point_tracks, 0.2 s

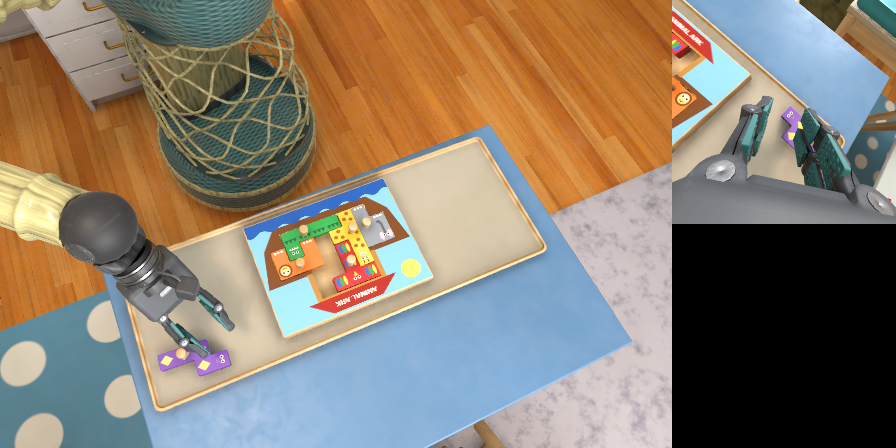R -194 157 754, 39 66 64, -66 69 -31, 40. Camera 1694, 4 -39 -92
0: (155.4, 280.6, 0.677)
1: (219.5, 313.3, 0.763)
2: (190.0, 343.3, 0.745)

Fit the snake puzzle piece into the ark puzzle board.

0: (122.6, 302.6, 0.671)
1: (193.8, 323.9, 0.763)
2: (169.6, 359.0, 0.741)
